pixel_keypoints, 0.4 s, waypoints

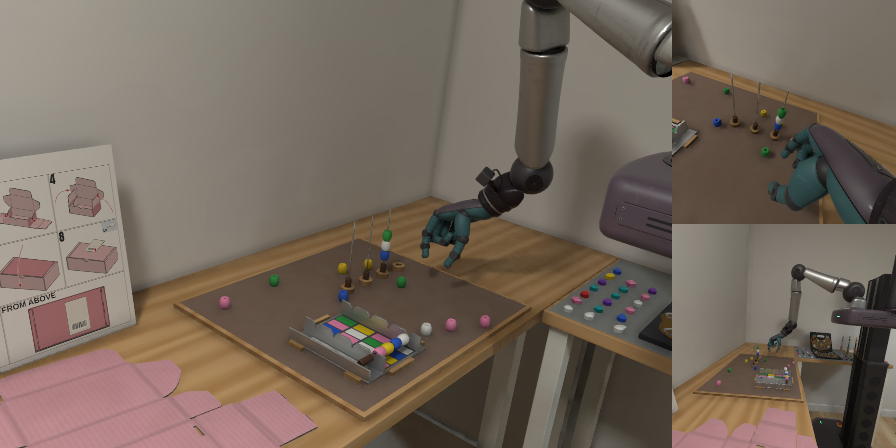R 197 62 1330, -35 93 8, -69 -32 66, 23, tips 15 20 124, 16 73 126, 6 43 74, -10 40 65, -22 39 59. Base. Camera 593, 9 -93 -35

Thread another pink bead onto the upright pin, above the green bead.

R670524419662627416637613415t500499500i500501500m500500500r500500501l501500499 B500500500
